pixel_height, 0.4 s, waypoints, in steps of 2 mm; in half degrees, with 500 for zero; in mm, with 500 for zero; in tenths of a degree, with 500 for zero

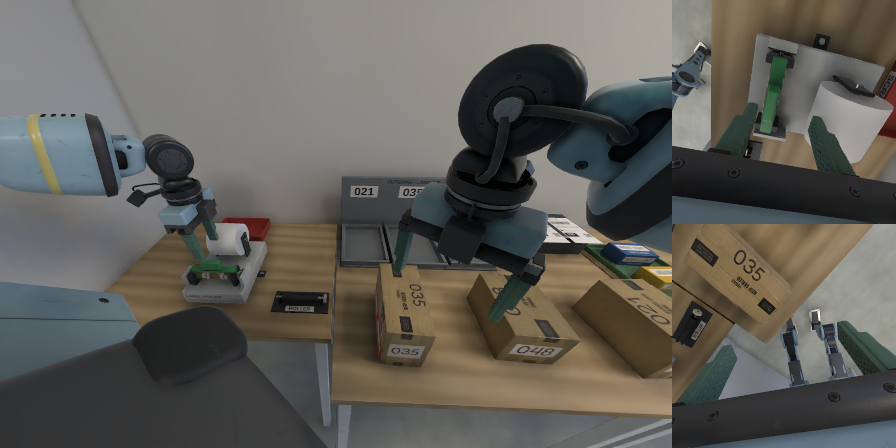R 141 232 193, 0 100 0, 78 0 -63, 110. L -306 344 402, 0 100 -1, 3 1 100, 56. Base. Camera 1311, 0 58 82, 100 0 0

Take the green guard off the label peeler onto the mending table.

R443283540 L205244482501502500500 B500500500
